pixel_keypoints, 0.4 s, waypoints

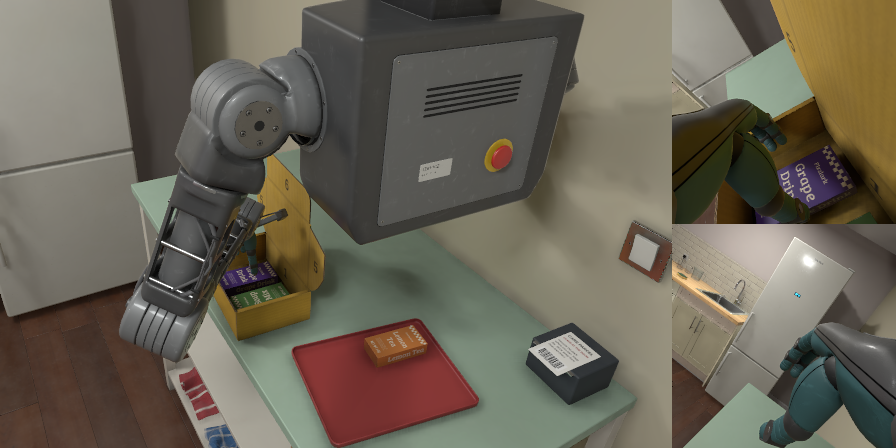R -175 -209 1148, -41 57 72, -59 -76 27, 66, tips 16 6 124, 21 87 125, 4 87 125, -13 87 122. L -203 79 1345, 8 80 59, 47 50 -73, 73, tips 15 -3 125, 21 -90 125, 4 -91 126, -12 -91 122. Base. Camera 865, 5 -84 -53

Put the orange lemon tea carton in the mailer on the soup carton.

R430270500423364499397314501t500500500i500500500m500500500r500500500 L409487440426571443413538442t500500500i500499500m500500500r500500500 B500500500
